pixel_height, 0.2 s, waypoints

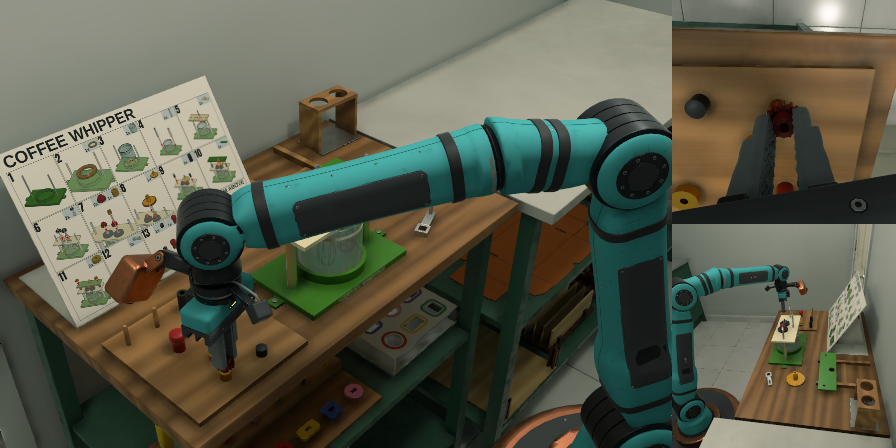R -160 780 779, 0 100 0, -46 0 -89, 15. Base. Camera 847, 0 58 82, 100 0 0

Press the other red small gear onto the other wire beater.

R246310103500500500493 B500500500
